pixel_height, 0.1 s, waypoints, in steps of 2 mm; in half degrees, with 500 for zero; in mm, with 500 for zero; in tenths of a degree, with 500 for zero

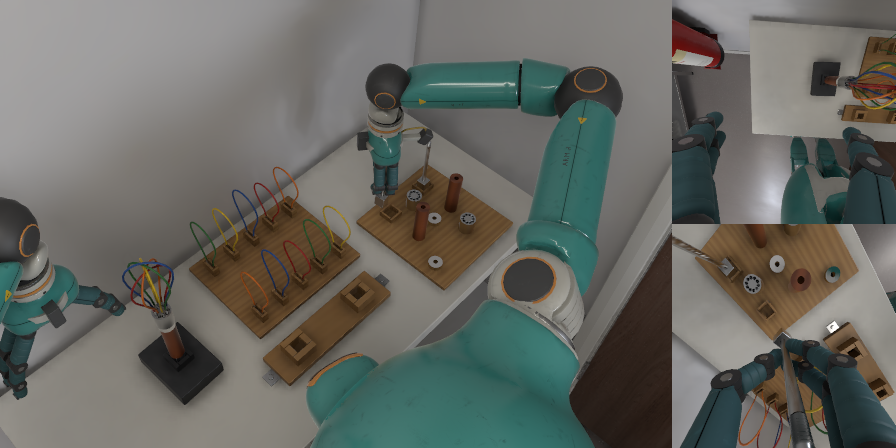R 82 1000 852, 0 100 0, 15 0 -99, 0, tips 0 -7 145, 12 10 147, -12 3 144. L -338 803 421, -2 100 0, 70 1 72, 126, tips 0 75 145, 12 -74 147, -12 -74 147. Base. Camera 1155, 0 80 60, 100 0 0

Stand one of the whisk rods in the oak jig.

R374180090500498501500t500505497i500490496m500500500 L065343176 B500501500
